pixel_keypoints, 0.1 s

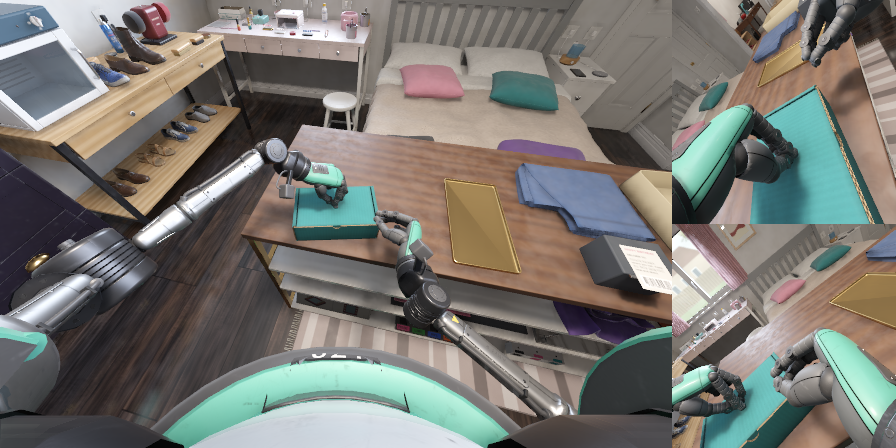R 104 -12 532, -62 -41 67, 76 -54 38, 0, tips 16 43 123, 25 52 125, 5 50 124, -10 42 60, -22 41 54. L -2 -59 620, 16 55 82, -97 26 2, 0, tips 13 -43 123, 24 -46 124, 5 -50 124, -10 -42 58, -21 -40 53. Base. Head 0 52. Camera 1374, 0 -58 -81

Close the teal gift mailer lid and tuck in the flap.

R608502451555481475561475475t500502500i499499499m500500500l501500500 L490420505495469505502466505t503485495i498504498m500506497r499499498l500499498 B500500500
